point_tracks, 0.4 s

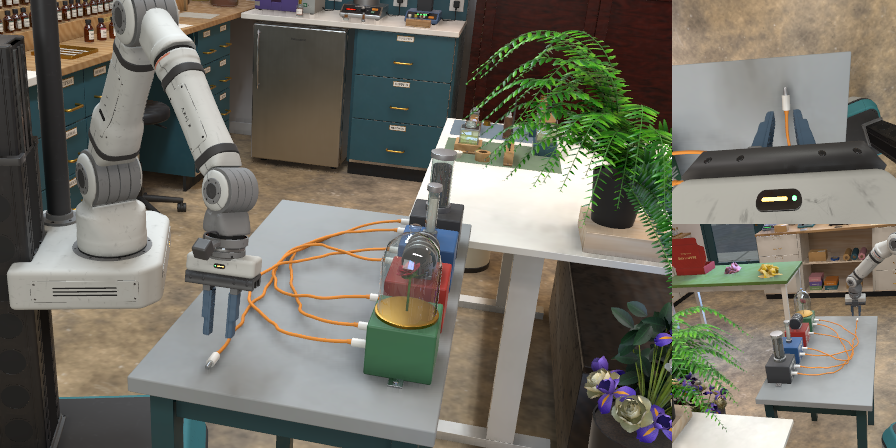R -187 167 1264, -10 98 16, -98 -13 17, 26. Camera 687, 6 -93 -37
0: (224.1, 254.0, 1.245)
1: (232.1, 329.2, 1.260)
2: (204.6, 324.9, 1.268)

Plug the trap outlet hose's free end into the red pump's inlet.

0: (222.2, 256.8, 1.243)
1: (229.8, 332.2, 1.257)
2: (202.4, 327.6, 1.266)
